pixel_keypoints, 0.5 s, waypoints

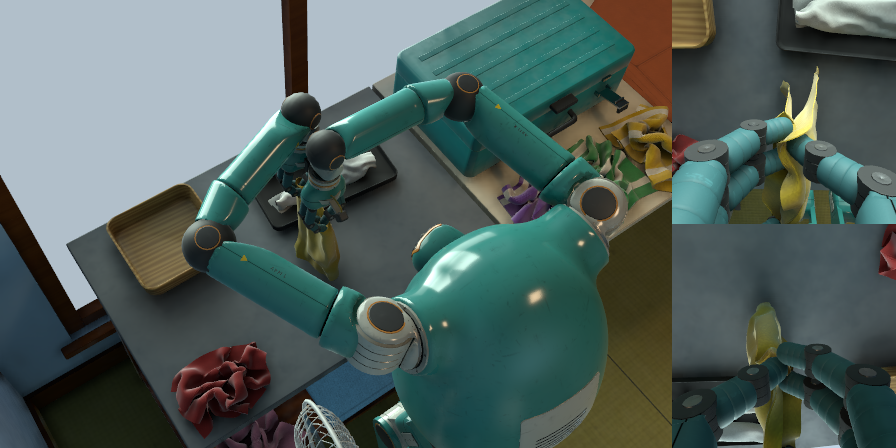R -29 -5 1671, -5 54 84, -86 41 -31, 0, tips 0 -6 144, 12 3 145, -12 3 146. L -77 -78 1712, -6 53 85, 85 -41 32, 0, tips 0 10 144, 12 -2 147, -12 -2 145. Base. Camera 2466, 2 -52 -85

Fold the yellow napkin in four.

R462454480466502481456508481t500521487i500485491m500481489 L438397481443448482434454482t500476487i500520489m500517491 B500500500
